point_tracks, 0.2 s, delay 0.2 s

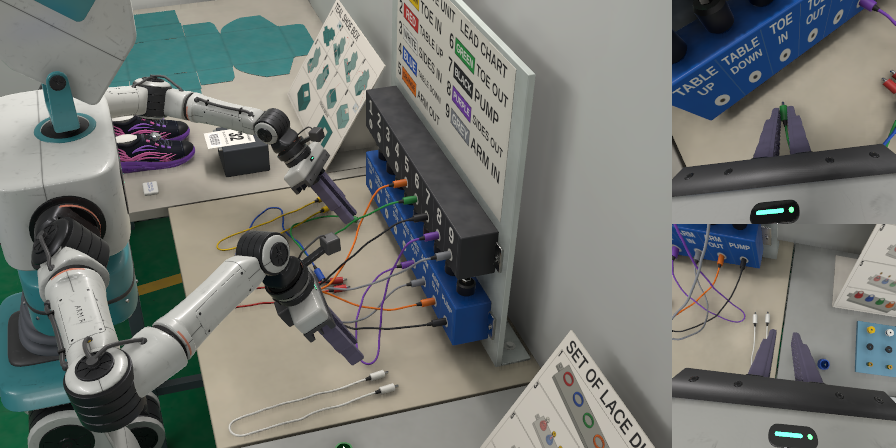R 24 200 1475, 50 62 61, 26 56 -78, 26. L 27 -21 2022, 63 72 28, -30 56 -77, 12. Base. Camera 2047, -2 -81 -58
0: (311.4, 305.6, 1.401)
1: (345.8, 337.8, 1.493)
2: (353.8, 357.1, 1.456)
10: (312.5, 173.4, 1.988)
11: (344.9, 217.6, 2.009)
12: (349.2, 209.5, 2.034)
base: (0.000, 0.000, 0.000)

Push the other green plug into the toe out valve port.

0: (310.8, 305.5, 1.401)
1: (345.4, 337.7, 1.492)
2: (353.4, 356.9, 1.456)
10: (296.9, 163.3, 1.946)
11: (332.0, 206.0, 1.975)
12: (334.3, 200.8, 1.991)
